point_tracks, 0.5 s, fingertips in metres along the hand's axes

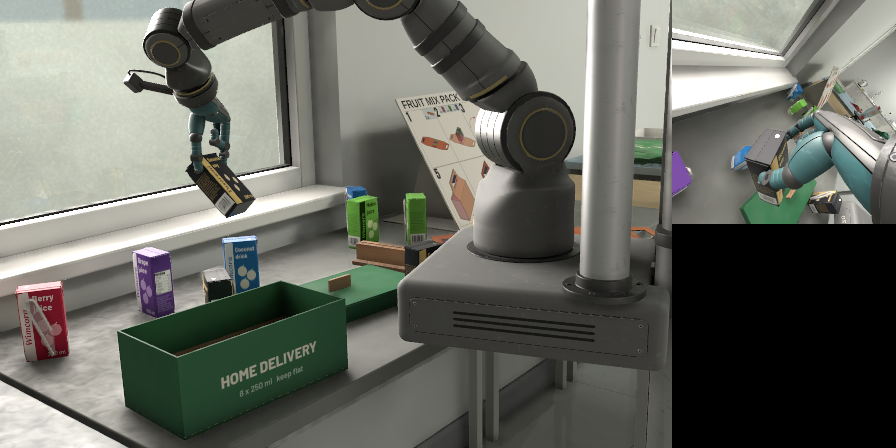R -190 -94 1221, -2 97 25, 45 -21 86, 34, tips 14 7 105, 13 69 105, 5 38 52. Base. Camera 408, -4 -97 -23
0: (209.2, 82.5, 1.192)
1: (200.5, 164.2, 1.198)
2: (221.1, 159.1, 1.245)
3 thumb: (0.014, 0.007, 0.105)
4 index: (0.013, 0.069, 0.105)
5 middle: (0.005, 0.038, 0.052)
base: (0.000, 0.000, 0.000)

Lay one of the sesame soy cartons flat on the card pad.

0: (187.5, 96.9, 1.150)
1: (183.0, 180.6, 1.165)
2: (204.7, 176.7, 1.191)
3 thumb: (0.014, 0.029, 0.102)
4 index: (0.015, 0.047, 0.101)
